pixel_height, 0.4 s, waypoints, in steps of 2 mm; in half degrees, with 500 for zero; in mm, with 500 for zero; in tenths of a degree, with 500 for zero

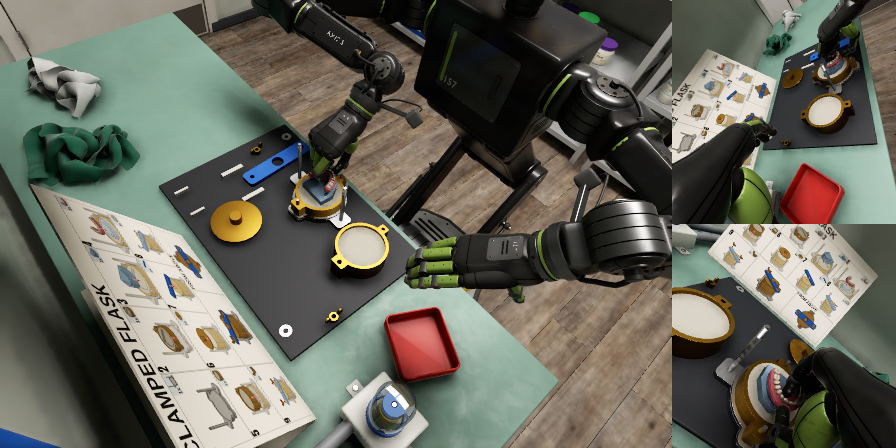R 31 657 572, -13 99 -10, -72 -16 -68, 3, tips 18 33 106, 18 59 108, 7 44 66, -10 42 59, -22 40 54. L 221 542 285, 0 100 -1, 95 0 -31, 96, tips 15 29 114, 21 -122 114, 4 -122 115, -12 -123 112, -29 -119 90. Base. Camera 1618, 6 82 57, 100 -7 0

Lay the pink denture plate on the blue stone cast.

R328177480498502502498t500501499i500497498m500500501r500500500l501500500 L463282538t500500500i500500500m500500500r500500500l500500500 B500500500
